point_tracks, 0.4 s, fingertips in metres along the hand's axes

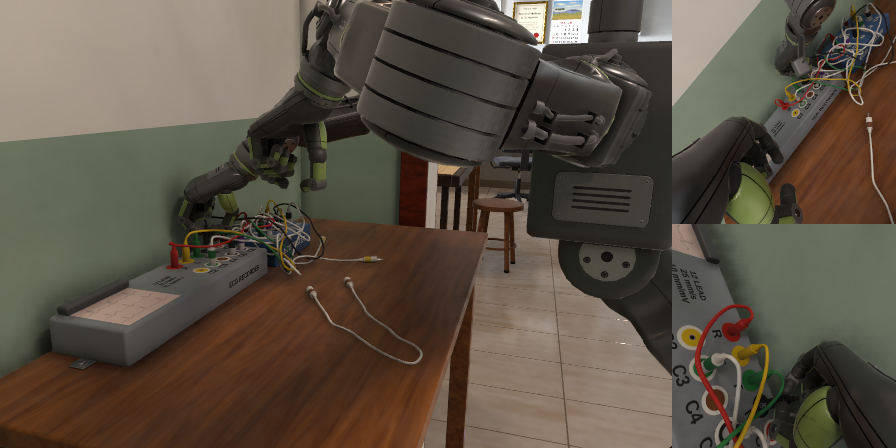R -234 20 1007, -18 88 44, -97 -7 -25, 2, tips 17 34 107, 18 56 109, 6 46 62, -10 44 55, -22 42 50. L -55 -39 727, 0 97 23, 77 15 -62, 13, tips 17 -27 107, 17 -67 108, 6 -43 74, -10 -40 66, -22 -39 59. Base. Camera 333, 1 -97 -23
0: (209.0, 172.1, 0.954)
1: (210.1, 234.4, 1.010)
2: (197.5, 233.7, 1.005)
3 thumb: (0.017, 0.034, 0.107)
4 index: (0.018, 0.056, 0.109)
5 middle: (0.006, 0.046, 0.062)
6 ring: (-0.010, 0.044, 0.055)
7 little: (-0.022, 0.042, 0.050)
10: (291.3, 96.8, 0.700)
11: (301.8, 193.8, 0.717)
12: (283.4, 190.9, 0.737)
13 thumb: (0.017, -0.027, 0.107)
14 index: (0.017, -0.067, 0.108)
15 middle: (0.006, -0.043, 0.074)
16 ring: (-0.010, -0.040, 0.066)
17 little: (-0.022, -0.039, 0.059)
base: (0.000, 0.000, 0.000)

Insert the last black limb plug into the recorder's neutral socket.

0: (208.9, 174.6, 0.955)
1: (209.6, 236.7, 1.011)
2: (198.1, 236.0, 1.006)
3 thumb: (0.019, 0.049, 0.098)
4 index: (0.022, 0.041, 0.099)
5 middle: (0.006, 0.046, 0.063)
6 ring: (-0.010, 0.043, 0.055)
10: (291.2, 96.8, 0.700)
11: (301.7, 193.8, 0.717)
12: (283.4, 190.9, 0.737)
17 little: (-0.021, -0.038, 0.059)
